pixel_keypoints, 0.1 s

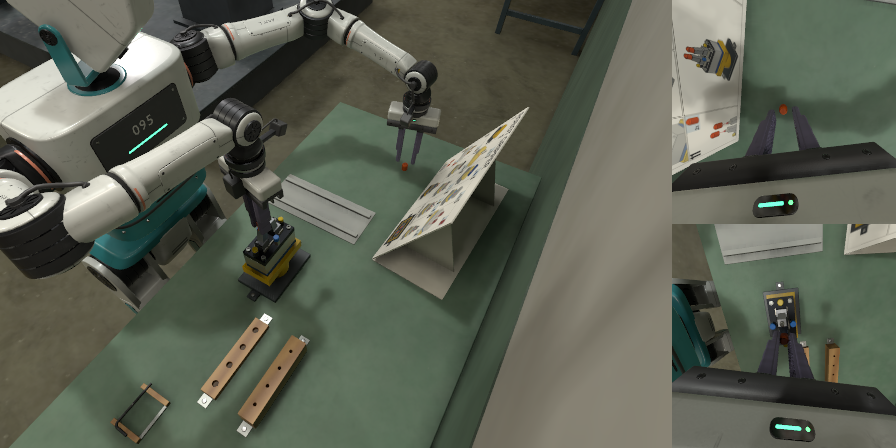R -154 0 858, 0 61 79, 69 57 -44, 16. L 200 -190 1195, -1 61 80, -96 -22 16, 31. Base. Camera 882, 1 -60 -80

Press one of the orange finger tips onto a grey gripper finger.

R415438500420492498429505502 L575350500 B500500500
